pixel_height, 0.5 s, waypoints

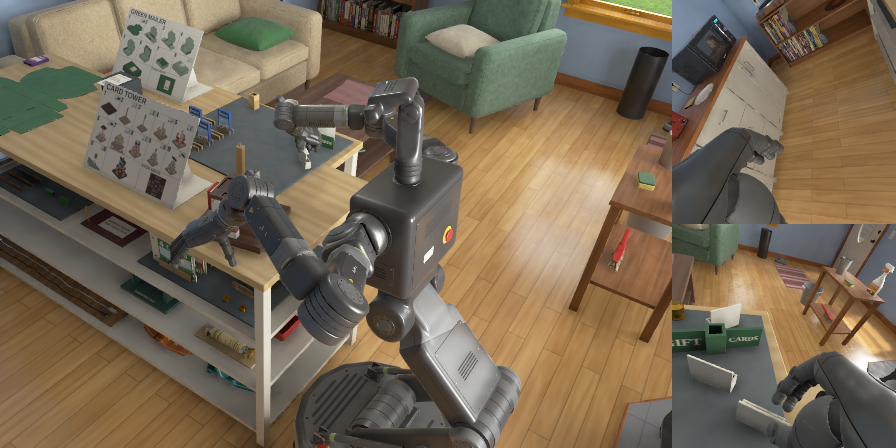R -32 1102 1876, -12 95 28, 92 0 38, 16, tips 15 32 124, 23 62 125, 6 62 125, -10 40 66, -21 39 60. L -223 891 1022, 0 100 0, 100 0 -6, 96, tips 15 12 123, 21 -106 124, 4 -106 125, -13 -107 122, -28 -104 102. Base. Camera 1183, 4 60 80, 100 -7 0

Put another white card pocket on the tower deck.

R304153061500500500501t500500500i500500500m500500499r500500499l500500500 L205258292 B500500500
